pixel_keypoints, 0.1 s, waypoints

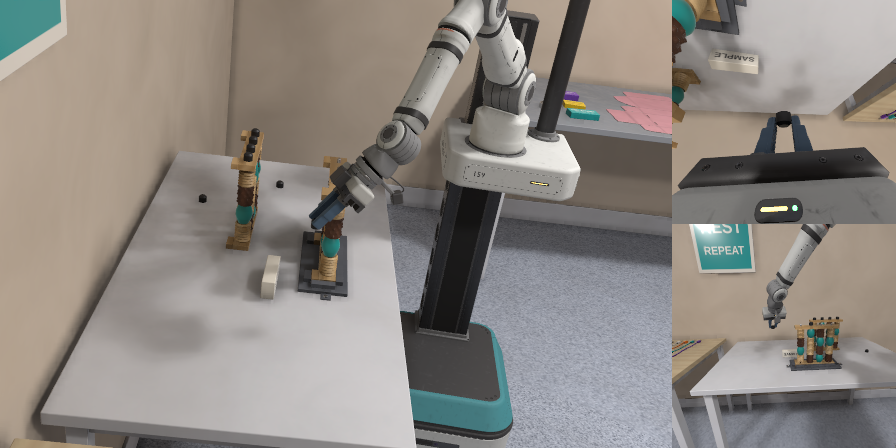R -37 -10 1493, -72 67 18, 23 48 -85, 21. Base. Camera 916, 12 -88 -46

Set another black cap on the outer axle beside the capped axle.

R540374533496428530497434542 B500500500
